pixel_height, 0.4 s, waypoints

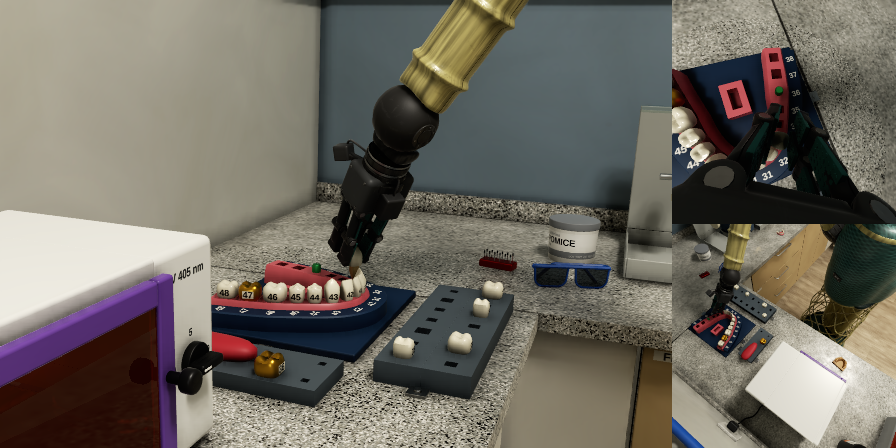R 29 281 1069, -28 86 43, 84 0 55, 20. Base. Camera 380, 1 23 97, 100 -2 0

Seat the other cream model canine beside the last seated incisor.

R350245097500500500480 B500500500
